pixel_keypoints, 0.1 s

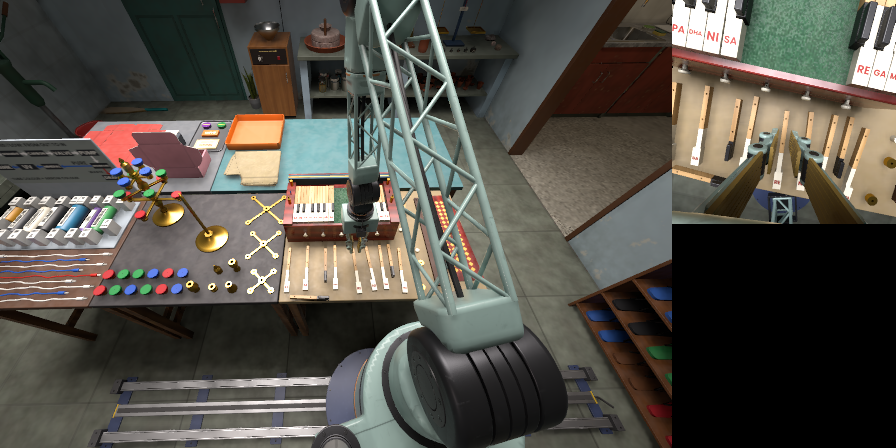R 80 96 1034, -1 59 81, 100 -7 6, 22. Base. Camera 1000, 0 -59 -81

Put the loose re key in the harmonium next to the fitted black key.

R520519531513542528523540528 B500500500
